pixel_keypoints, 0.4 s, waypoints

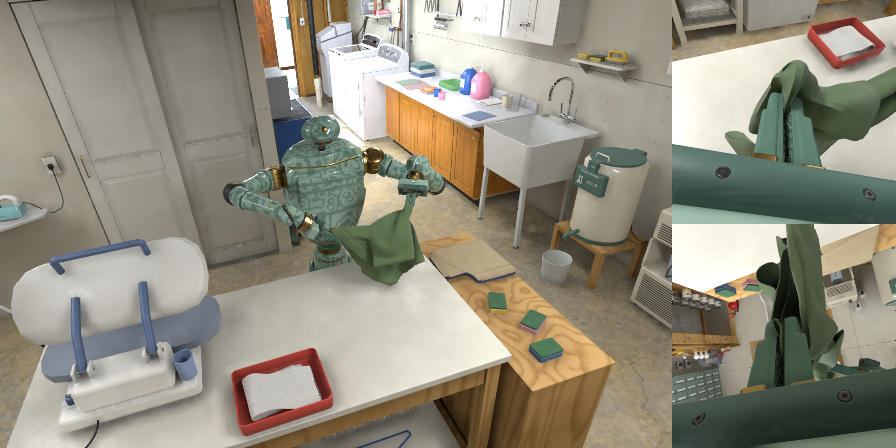R 5 53 1588, 84 42 33, -8 -51 85, 4. L 274 -60 1615, -25 84 -47, -94 -10 32, 4. Base. Camera 1162, -8 -86 -51

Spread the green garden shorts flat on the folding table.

R474472485498503496497500490 L577453518568490518571490520 B500500500
